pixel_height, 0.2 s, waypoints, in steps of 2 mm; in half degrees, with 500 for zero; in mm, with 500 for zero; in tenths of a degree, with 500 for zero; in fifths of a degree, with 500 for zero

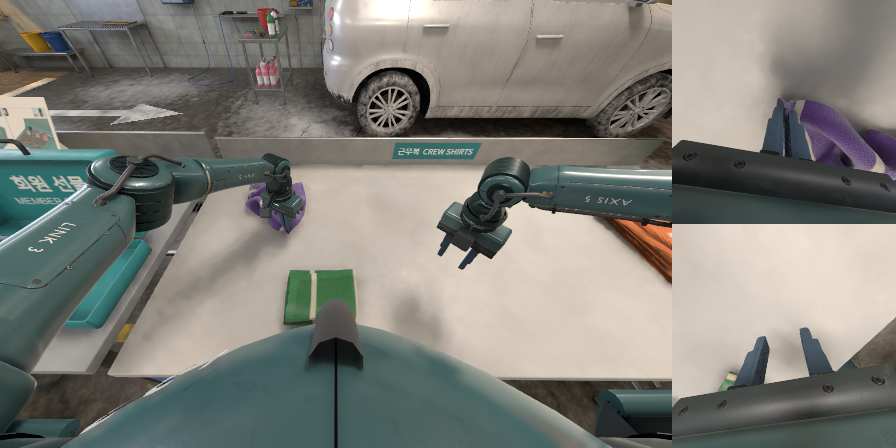R 262 436 295, 0 100 1, 71 1 -70, 39. L -152 543 487, -1 100 0, -88 -1 48, 4. Base. Head 0 48. Camera 1392, 0 74 67, 100 0 0

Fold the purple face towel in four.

R452256478500500500500 L286224425499501500496 B498456500 E499500
